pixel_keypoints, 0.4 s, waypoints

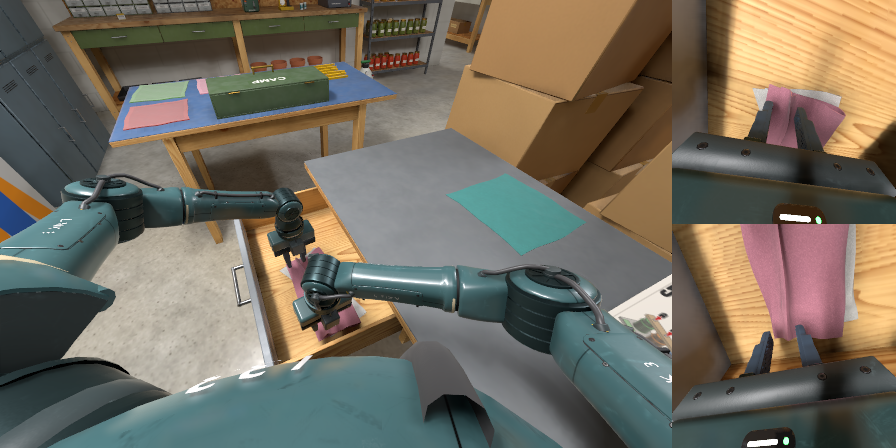R -30 223 589, -4 65 76, 88 -33 33, 32. L -114 102 725, -1 70 72, 88 -33 33, 31. Base. Head 18 46. Camera 1282, 0 -70 -72

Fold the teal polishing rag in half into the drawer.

R485589421474636433496620435 L452493457467533464448545459 B500500500
